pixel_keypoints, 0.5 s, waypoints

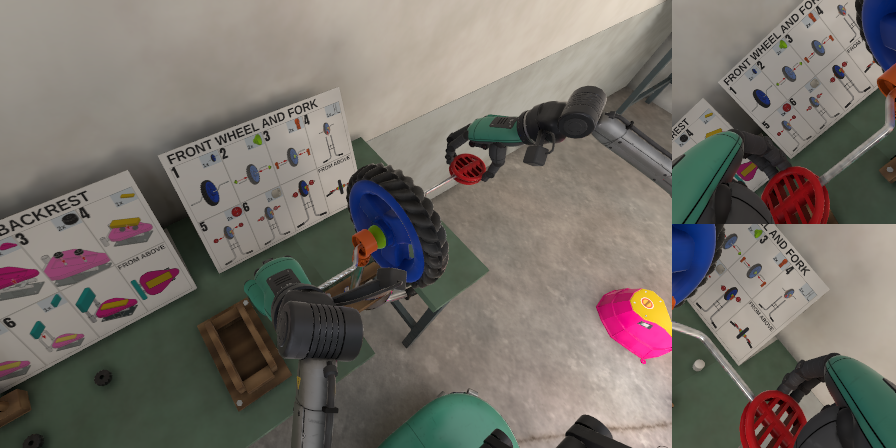R 270 -118 742, -5 51 86, -79 -55 28, 60, tips 15 9 124, 23 83 125, 6 85 125, -10 43 56, -22 42 51. L -67 118 551, -7 53 85, 49 75 -43, 61, tips 16 -7 124, 24 -83 125, 7 -84 125, -10 -43 56, -22 -42 50. Base. Camera 804, 5 -54 -84

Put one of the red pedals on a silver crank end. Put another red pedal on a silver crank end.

R641367464627439481600412469t501523497i499487499m500487498r500500500l501499501 L492551534493621548474566524t501477498i499511499m499511498r500500500l501501500
